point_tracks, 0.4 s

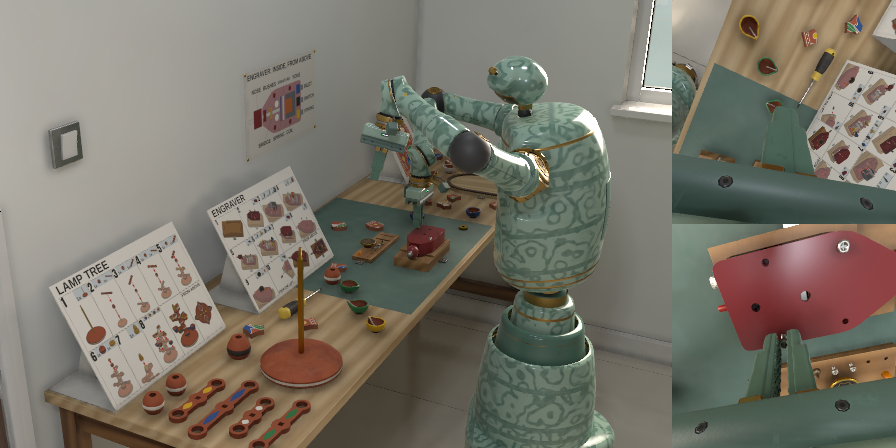R 247 -4 2636, -2 93 37, -45 32 -83, 8. L 98 -121 2175, -24 94 23, -95 -27 13, 0. Base. Camera 1079, 1 -93 -38
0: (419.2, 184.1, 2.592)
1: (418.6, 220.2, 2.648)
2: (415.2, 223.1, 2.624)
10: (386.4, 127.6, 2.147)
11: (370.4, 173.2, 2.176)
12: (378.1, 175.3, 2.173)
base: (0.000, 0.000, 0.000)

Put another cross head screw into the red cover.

0: (419.1, 184.8, 2.592)
1: (418.4, 221.0, 2.646)
2: (415.3, 223.7, 2.625)
10: (386.5, 127.6, 2.147)
11: (370.5, 173.2, 2.176)
12: (378.3, 175.3, 2.173)
